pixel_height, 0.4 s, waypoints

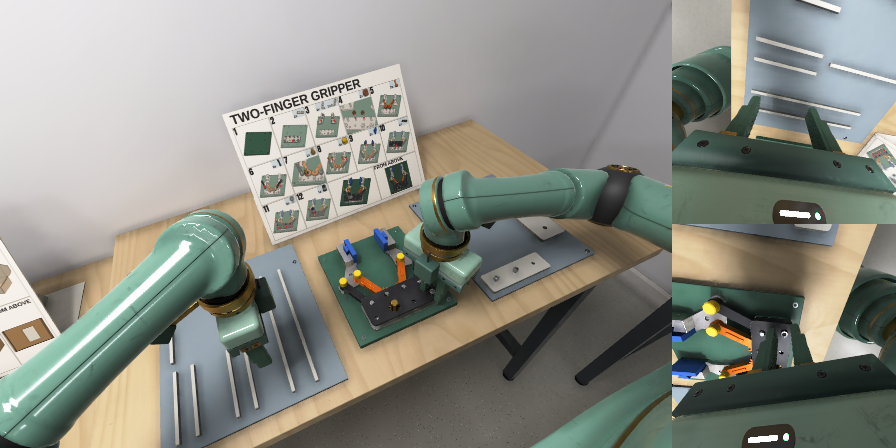R 123 510 314, 0 100 0, 67 0 -74, 20. L -166 455 213, -1 100 0, -38 0 92, 64. Base. Camera 556, -7 72 69, 99 10 0

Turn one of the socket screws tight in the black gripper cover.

R432288046500500500480 L257336100 B500500500
